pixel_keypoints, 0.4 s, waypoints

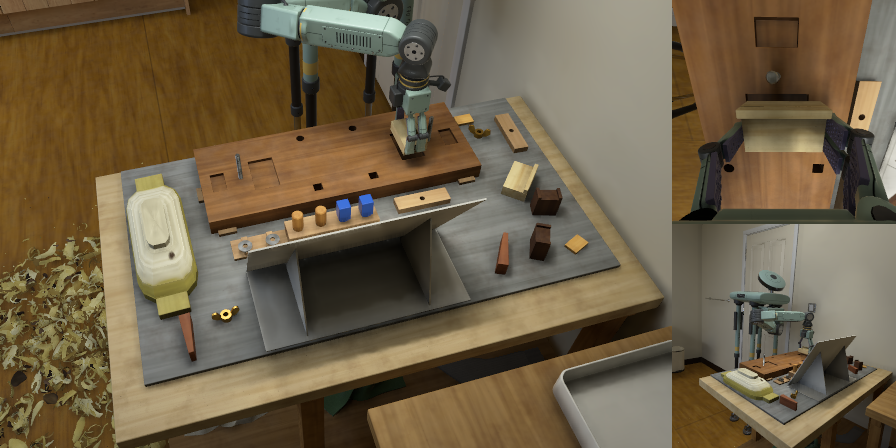R 163 -208 1491, -1 64 77, 28 74 -61, 89. Base. Camera 1120, 1 -63 -78

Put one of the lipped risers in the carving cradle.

R572304510560344508575386512 B500500500
